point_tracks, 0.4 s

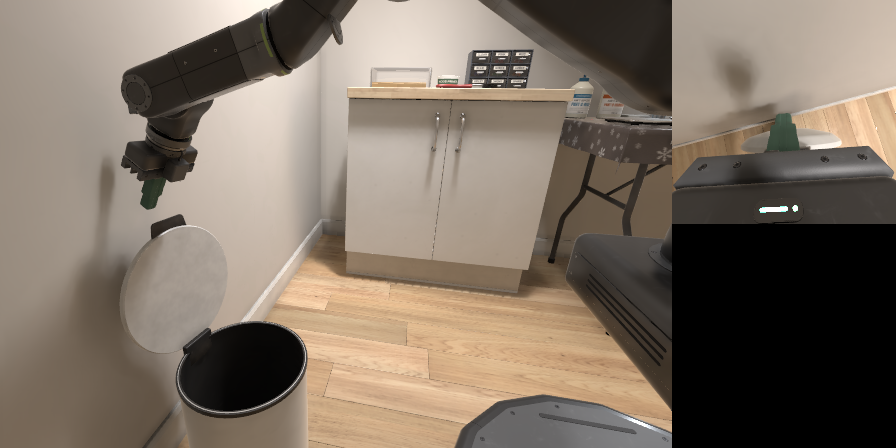R -349 -43 632, -49 75 45, 38 -28 88, 0. Camera 833, 1 -94 -35
0: (164.8, 145.4, 0.578)
1: (143.4, 201.4, 0.623)
2: (152.7, 199.0, 0.641)

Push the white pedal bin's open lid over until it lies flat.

0: (183.5, 172.8, 0.584)
1: (160.9, 226.3, 0.629)
2: (169.7, 223.3, 0.647)
